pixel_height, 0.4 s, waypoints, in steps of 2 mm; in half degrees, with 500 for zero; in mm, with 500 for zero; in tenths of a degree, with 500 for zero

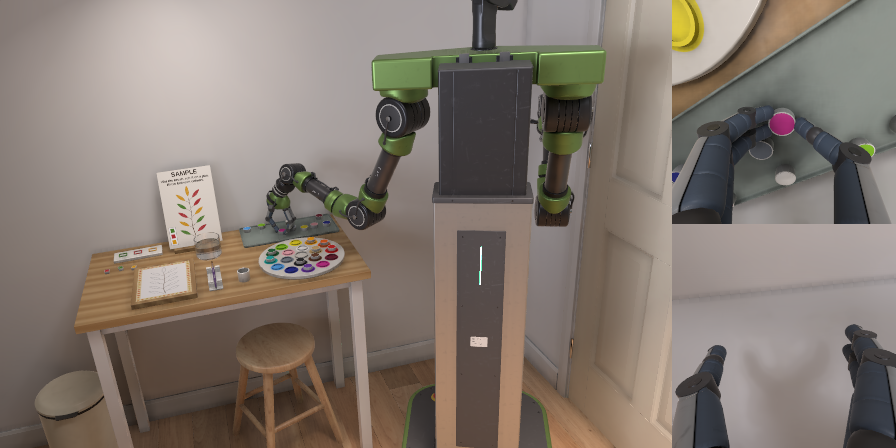R 702 590 2180, 20 13 97, 3 -99 12, 126, tips 0 -75 146, 12 74 147, -12 74 147. L -272 923 2108, 0 100 0, -94 0 35, 21, tips 0 19 145, 12 -19 146, -12 -19 146. Base. Camera 1746, -3 40 92, 100 7 0

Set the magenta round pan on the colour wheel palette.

R542118578500500500500t500500500i500500500m500500500 L283222430500484500485t500489496i500509497m500510497 B500500500
